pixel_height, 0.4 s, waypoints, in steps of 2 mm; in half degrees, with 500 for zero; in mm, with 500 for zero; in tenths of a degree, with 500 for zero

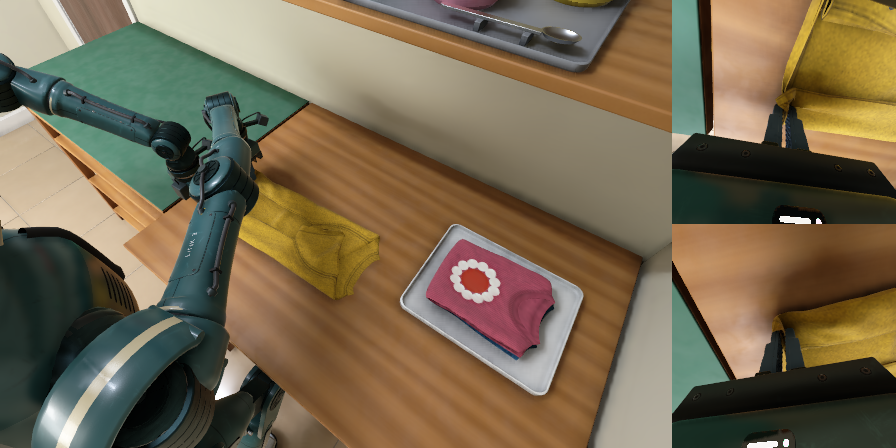R -239 674 656, 8 100 -2, 81 -8 -57, 7. L -324 675 549, 7 100 -2, 81 -7 -58, 7. Base. Camera 1492, -1 81 59, 100 1 0

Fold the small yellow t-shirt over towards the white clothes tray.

R249170421501501501501 L207202420502500501495 B500500500
